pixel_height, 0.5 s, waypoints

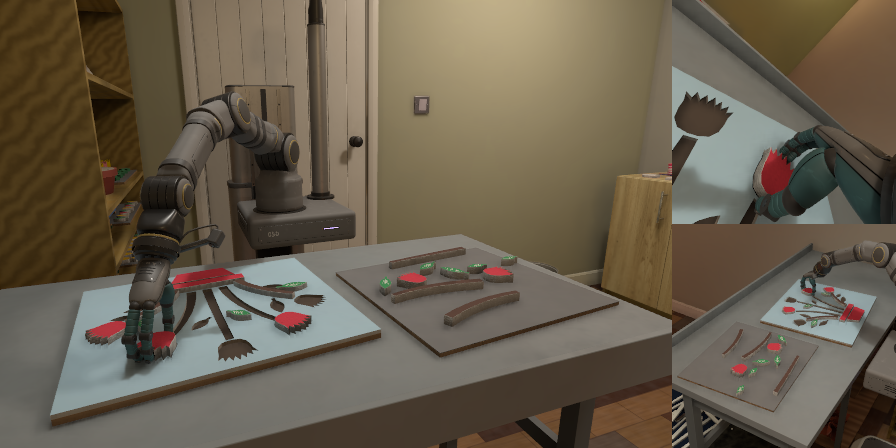R -258 300 536, 0 100 0, -7 0 -100, 57, tips 12 5 104, 18 75 105, 3 74 105. Base. Camera 329, 0 24 97, 100 2 0

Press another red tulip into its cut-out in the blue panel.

R158325047500500500501t500500500i500500500m500500500 B500500500
